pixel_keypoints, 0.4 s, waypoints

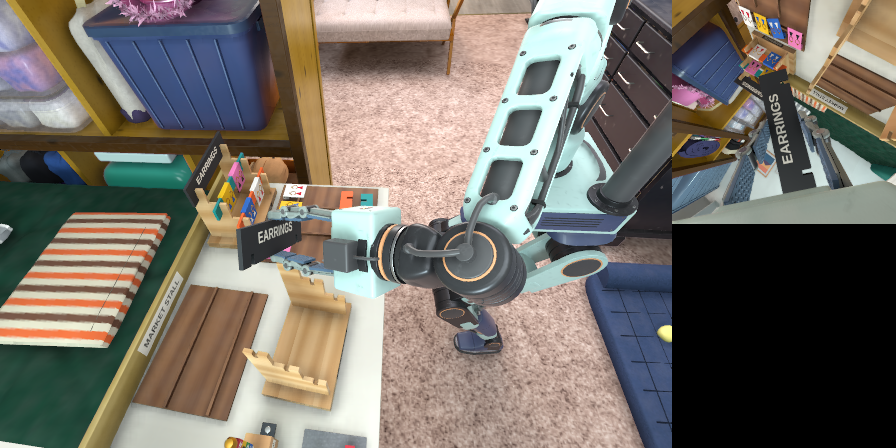R -76 19 488, -74 -7 67, 4 99 14, 50. Base. Camera 642, -7 -63 -77

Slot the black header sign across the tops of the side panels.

R506619479436542438446589487 B500500500
